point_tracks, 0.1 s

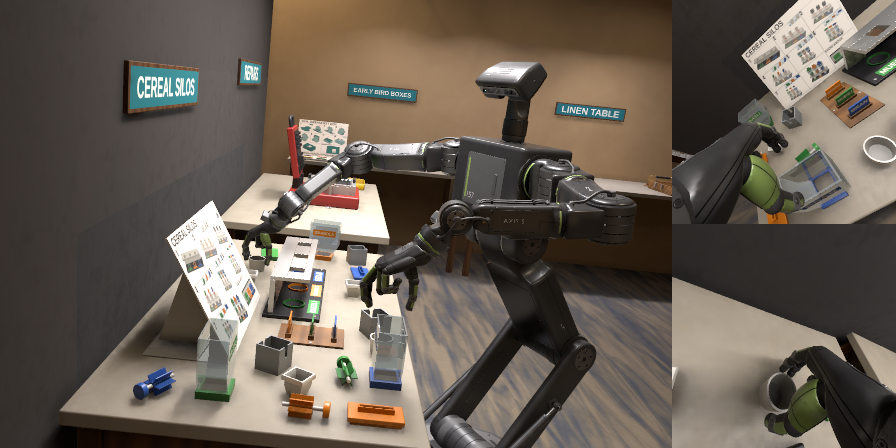R -251 111 1950, -9 97 23, -85 -20 50, 64, tips 15 8 125, 24 86 126, 6 87 125, -10 40 66, -22 39 60. L 110 161 1256, -11 97 23, 99 12 -1, 68, tips 15 -5 124, 24 -88 125, 6 -88 125, -10 -40 66, -22 -39 59. Base. Camera 605, 10 -97 -22
0: (259.0, 221.2, 1.922)
1: (266.9, 260.6, 1.929)
2: (246.4, 254.7, 1.970)
3: (0.015, 0.008, 0.125)
4: (0.024, 0.086, 0.126)
5: (0.006, 0.087, 0.125)
6: (-0.010, 0.040, 0.066)
7: (-0.022, 0.039, 0.060)
10: (396.3, 245.1, 1.228)
11: (409.6, 303.5, 1.255)
12: (367.4, 298.4, 1.256)
13: (0.015, -0.005, 0.124)
14: (0.024, -0.088, 0.125)
15: (0.006, -0.088, 0.125)
16: (-0.010, -0.040, 0.066)
17: (-0.022, -0.039, 0.059)
base: (0.000, 0.000, 0.000)

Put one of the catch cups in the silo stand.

0: (259.1, 221.3, 1.922)
1: (266.8, 260.7, 1.929)
2: (246.7, 254.9, 1.970)
3: (0.015, 0.010, 0.125)
4: (0.024, 0.084, 0.126)
5: (0.006, 0.084, 0.125)
6: (-0.010, 0.040, 0.067)
7: (-0.021, 0.039, 0.060)
10: (396.3, 245.1, 1.228)
11: (409.7, 303.5, 1.255)
12: (367.2, 298.5, 1.256)
13: (0.015, -0.006, 0.124)
16: (-0.010, -0.041, 0.065)
17: (-0.021, -0.039, 0.059)
